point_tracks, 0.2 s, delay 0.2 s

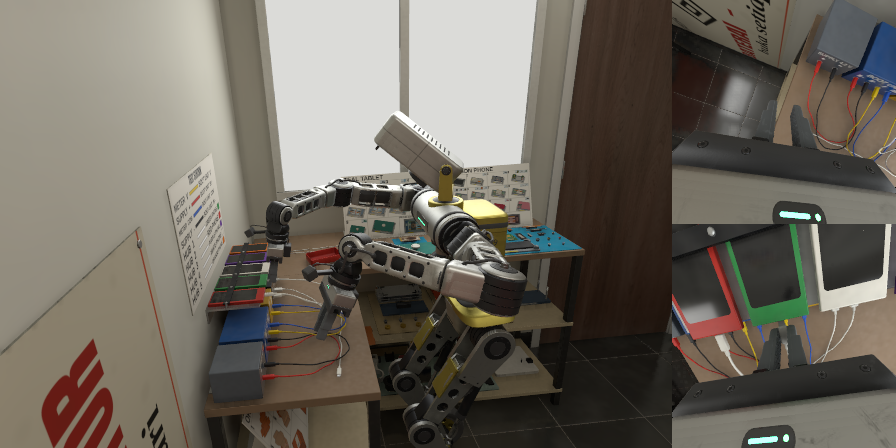R -194 163 1264, -14 93 33, -7 -34 94, 11. L -34 238 916, -37 90 23, -22 -32 92, 21. Base. Camera 740, -6 -94 -34
0: (275.6, 240.1, 1.224)
1: (271.9, 278.2, 1.250)
2: (272.6, 273.6, 1.278)
10: (339.8, 282.9, 0.889)
11: (318.1, 324.4, 0.935)
12: (321.5, 334.6, 0.897)
base: (0.000, 0.000, 0.000)

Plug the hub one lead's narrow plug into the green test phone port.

0: (271.0, 240.1, 1.224)
1: (267.2, 277.5, 1.253)
2: (267.7, 274.5, 1.272)
10: (339.8, 282.9, 0.888)
11: (318.1, 324.4, 0.935)
12: (321.6, 334.6, 0.897)
